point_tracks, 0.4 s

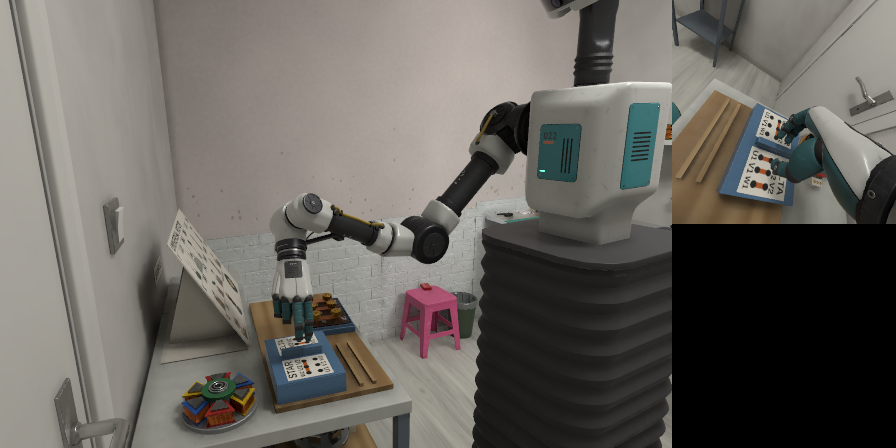R -66 208 842, 2 97 23, 12 22 -97, 34, tips 14 22 125, 24 71 125, 6 71 125, -10 40 66, -21 39 60. Base. Camera 493, -3 -97 -23
0: (299.3, 270.6, 0.815)
1: (301.3, 321.8, 0.868)
2: (302.5, 334.3, 0.816)
3: (0.014, 0.022, 0.125)
4: (0.024, 0.071, 0.125)
5: (0.006, 0.071, 0.125)
6: (-0.010, 0.040, 0.066)
7: (-0.021, 0.039, 0.060)
base: (0.000, 0.000, 0.000)

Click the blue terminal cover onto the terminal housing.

0: (297.6, 272.7, 0.799)
1: (297.5, 325.0, 0.851)
2: (303.4, 337.3, 0.801)
3: (0.015, 0.023, 0.125)
4: (0.023, 0.071, 0.125)
